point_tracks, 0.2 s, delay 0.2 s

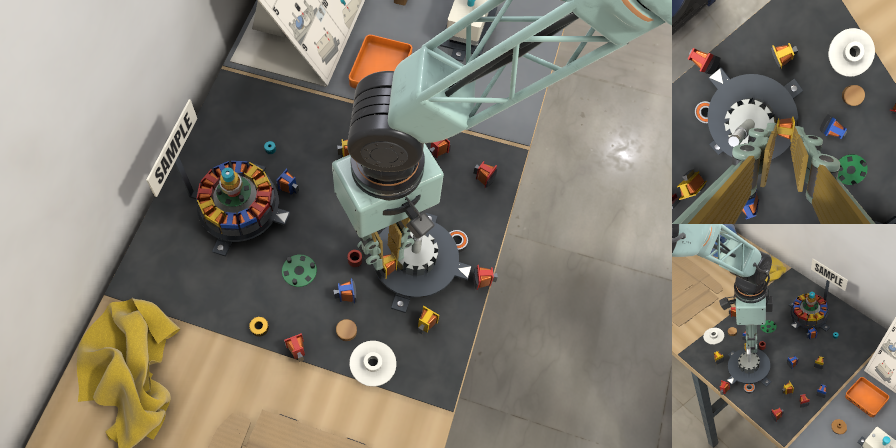R 75 39 1161, 5 45 89, -90 40 -15, 21. Camera 1131, -5 -45 -89
0: (385.5, 212.0, 1.055)
1: (396.9, 243.5, 1.165)
2: (372.5, 254.5, 1.158)

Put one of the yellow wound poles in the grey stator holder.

0: (385.4, 212.7, 1.056)
1: (401.2, 241.9, 1.168)
2: (368.1, 257.2, 1.159)
